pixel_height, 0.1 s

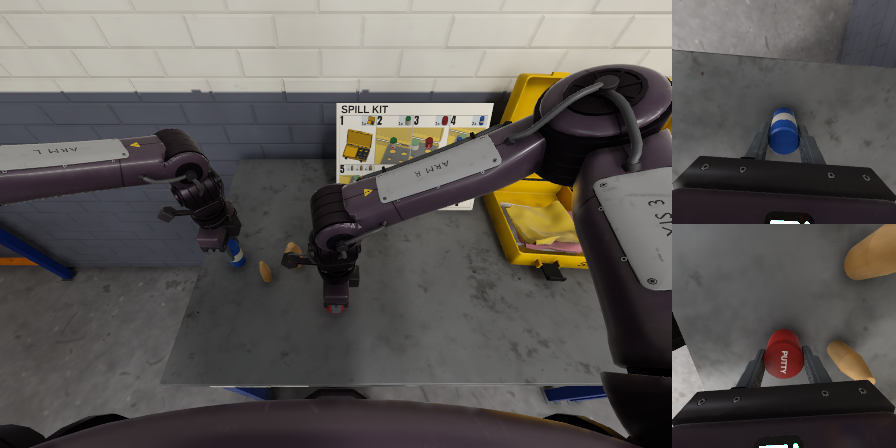R 1 562 237, 0 100 0, 0 0 100, 49. L -260 547 351, 0 100 0, 1 0 100, 37. Base. Head 0 52. Camera 608, 0 79 62, 100 0 0

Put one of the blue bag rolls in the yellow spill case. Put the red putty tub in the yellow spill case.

R335293054500500500495 L229246070500500500495 B500500500
